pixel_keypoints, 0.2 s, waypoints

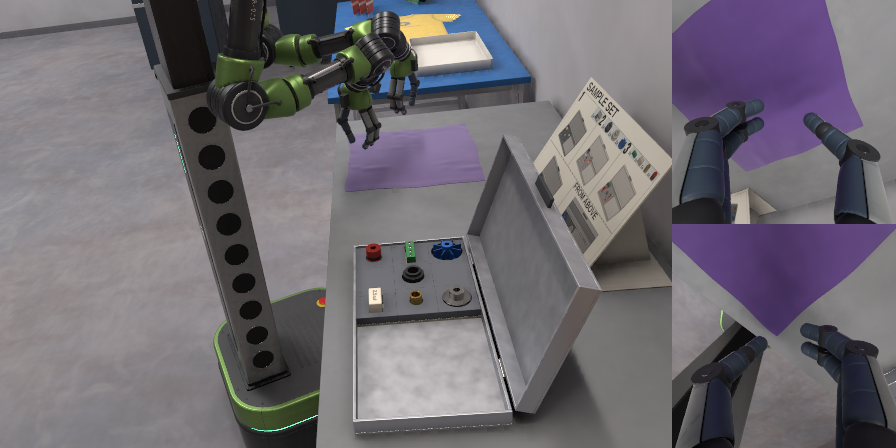R 61 -214 1550, 13 85 52, 73 28 -63, 36, tips 0 -27 145, 12 26 147, -12 26 147. L 196 -334 1711, 12 84 52, 60 -48 64, 43, tips 0 31 146, 12 -30 146, -12 -30 147. Base. Camera 778, -12 -84 -53

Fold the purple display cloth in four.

R518305500513370501532377498t500500500i500500500m500500500 L566258500573316498563326501t500500499i500500500m500500500 B497505539
